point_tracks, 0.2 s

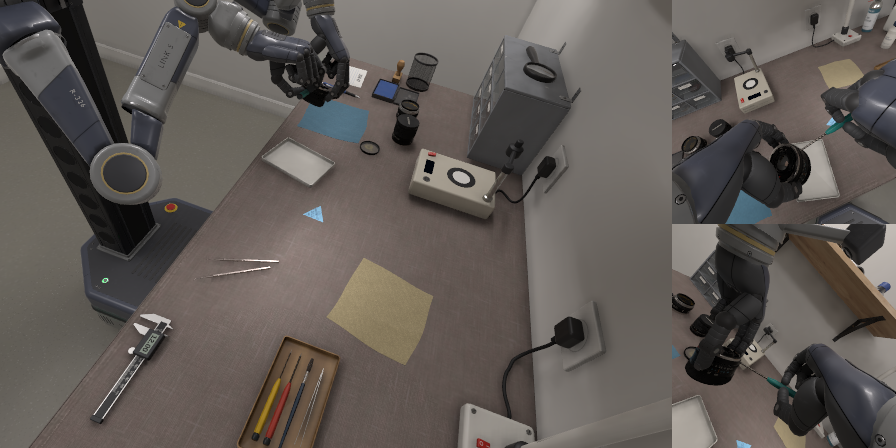R -52 -250 700, 35 73 59, 94 -27 -23, 0, tips 17 36 107, 19 54 108, 7 46 63, -10 43 56, -22 42 51. L -45 -302 792, -47 75 47, -87 -48 -10, 55, tips 17 -13 125, 24 -83 125, 6 -84 125, -10 -43 55, -22 -42 51. Camera 596, 16 -64 -75
0: (281.1, 29.9, 0.630)
1: (303.5, 96.2, 0.703)
2: (313.0, 92.6, 0.698)
3: (0.017, 0.036, 0.107)
4: (0.019, 0.054, 0.108)
5: (0.007, 0.046, 0.063)
6: (-0.010, 0.043, 0.056)
7: (-0.022, 0.042, 0.051)
10: (340.4, 31.0, 0.736)
11: (299.5, 76.7, 0.789)
12: (329.3, 94.4, 0.796)
13: (0.017, -0.013, 0.125)
14: (0.024, -0.083, 0.125)
15: (0.006, -0.084, 0.125)
16: (-0.010, -0.043, 0.055)
17: (-0.022, -0.042, 0.051)

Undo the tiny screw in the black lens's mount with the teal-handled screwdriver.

0: (271.5, 35.0, 0.636)
1: (303.9, 96.9, 0.703)
2: (312.9, 91.5, 0.697)
3: (0.018, 0.044, 0.103)
4: (0.021, 0.046, 0.103)
10: (340.1, 30.6, 0.734)
11: (302.1, 78.2, 0.788)
12: (326.2, 92.4, 0.794)
13: (0.021, -0.056, 0.111)
14: (0.022, -0.061, 0.121)
15: (0.006, -0.062, 0.120)
16: (-0.010, -0.044, 0.055)
17: (-0.021, -0.042, 0.051)
